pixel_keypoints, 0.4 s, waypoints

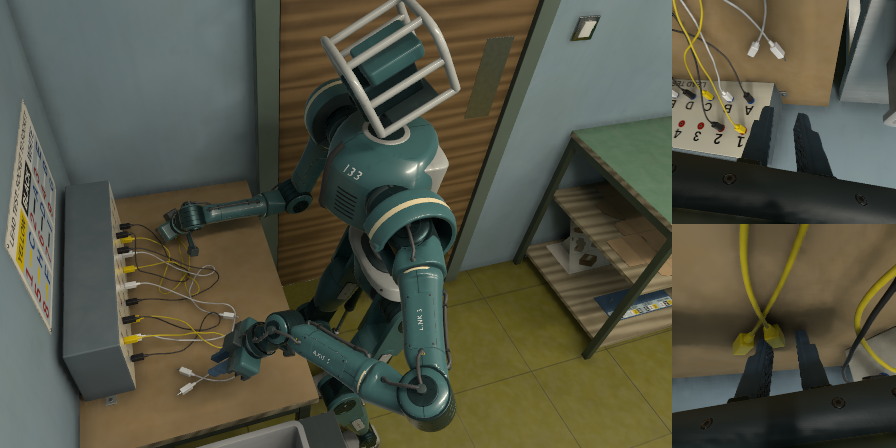R -494 21 1573, -56 19 81, -65 50 -57, 24. L -249 293 1118, -73 47 49, -3 71 -71, 22. Base. Camera 1176, 8 -71 -70

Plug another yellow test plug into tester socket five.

R348503497341508498329519498 L418677499 B500500500
